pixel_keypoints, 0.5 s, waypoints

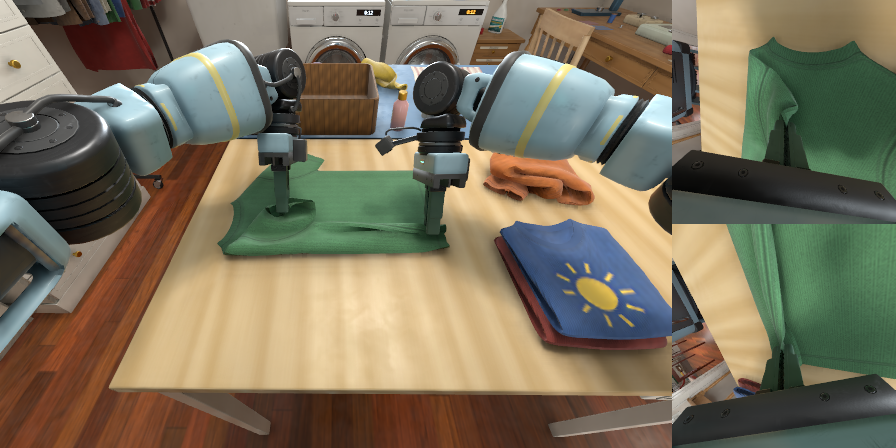R 163 3 461, 1 96 28, 0 -28 96, 3. L -96 -35 490, -1 96 28, 0 -28 96, 4. Base. Camera 1173, 0 -67 -74

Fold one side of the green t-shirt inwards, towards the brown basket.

R602393486597507487591496513 L442365484449465515444474482 B500500500
